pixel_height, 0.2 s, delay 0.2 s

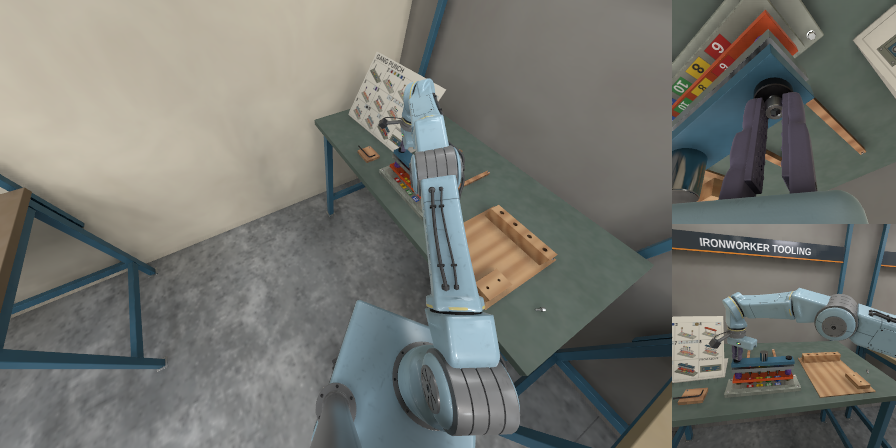R 256 551 715, 2 99 12, -2 -12 99, 12. Camera 700, 0 84 54, 100 0 0

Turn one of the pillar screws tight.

R404144149501596512488
